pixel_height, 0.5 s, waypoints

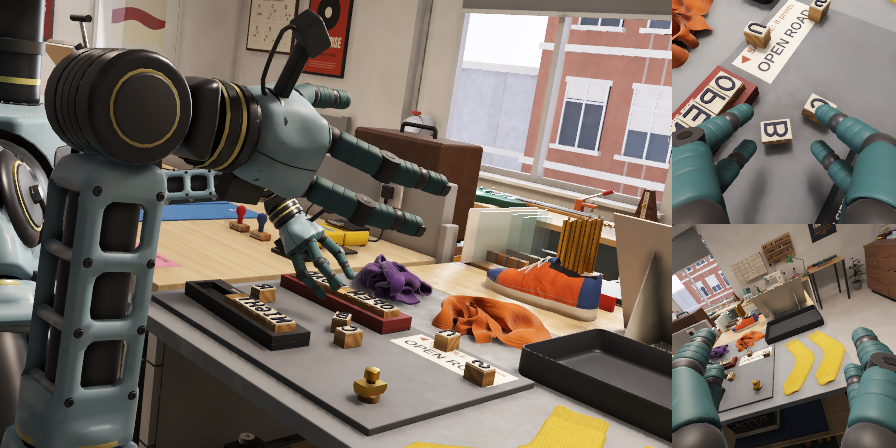R 36 61 610, 74 12 66, 59 37 -72, 112, tips 19 -66 131, 19 66 131, -19 66 131, -19 -66 131. L 45 357 1315, 68 69 -24, -33 0 -95, 51, tips 19 34 131, 19 -34 131, -19 -34 131, -19 33 131. Base. Camera 458, 2 19 98, 99 -13 0

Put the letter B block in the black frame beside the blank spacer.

R370157398500500500500 L350293084500486499501t500501500i500500500m500500500r500500500 B500500500
